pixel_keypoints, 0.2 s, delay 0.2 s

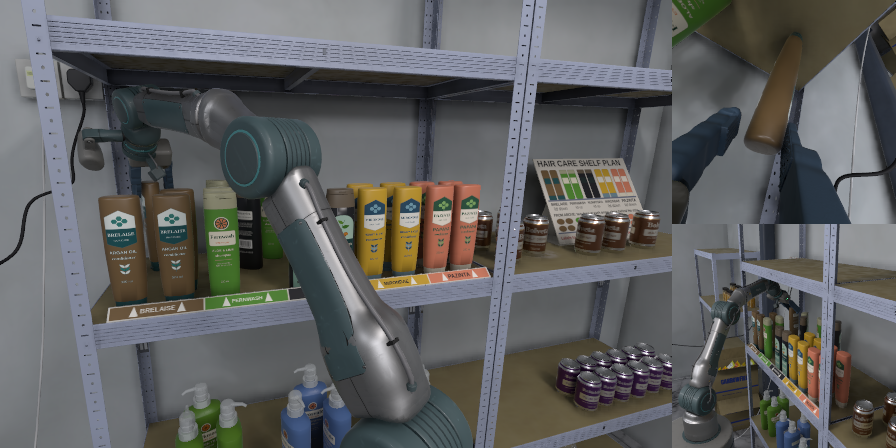R -469 -82 888, -38 58 72, -83 12 -54, 53. Base. Camera 1333, 1 -98 -22

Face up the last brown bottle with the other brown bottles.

R306397506313449493299451518 B500500500
